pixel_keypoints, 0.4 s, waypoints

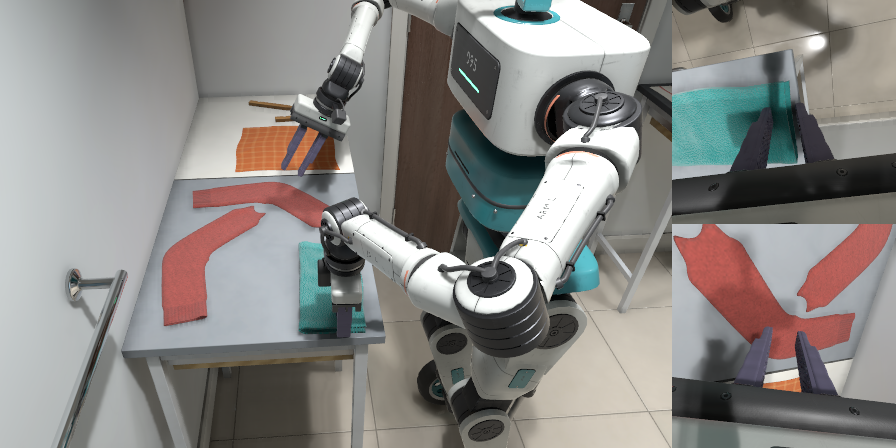R -101 -136 1278, -47 73 50, -88 -33 -33, 32. L 13 179 989, -1 71 71, 4 71 -71, 32. Base. Camera 1564, 0 -80 -60

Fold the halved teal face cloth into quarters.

R479352500 L507588507507666506505631506 B500500500
